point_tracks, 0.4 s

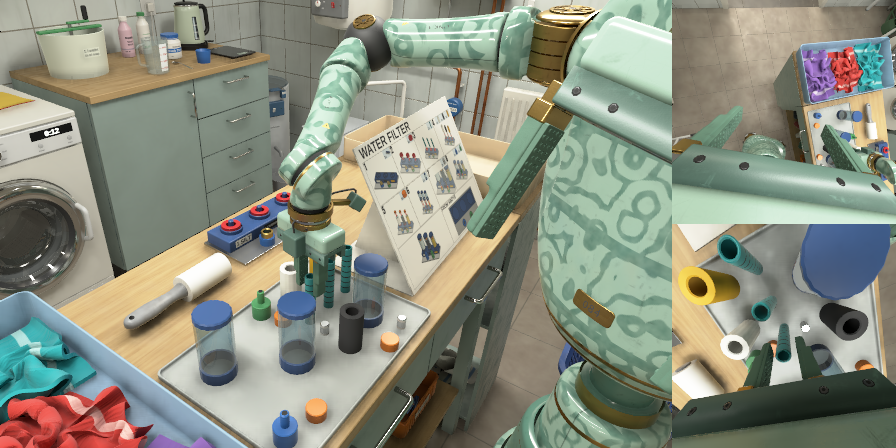R -43 98 831, -3 85 52, 71 39 -59, 32. L 124 30 262, -43 82 36, -51 -56 65, 110. Base. Camera 598, 3 -86 -51
0: (309.5, 220.1, 0.769)
1: (299.3, 274.6, 0.847)
2: (320.2, 288.7, 0.816)
10: (736.6, 66.1, 0.218)
11: (483.3, 212.9, 0.304)
12: (691.9, 373.4, 0.219)
base: (0.000, 0.000, 0.000)

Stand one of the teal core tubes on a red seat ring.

0: (309.7, 220.4, 0.769)
1: (302.9, 277.2, 0.842)
2: (316.5, 286.4, 0.822)
10: (736.4, 66.0, 0.218)
11: (483.3, 212.8, 0.304)
12: (691.7, 373.1, 0.220)
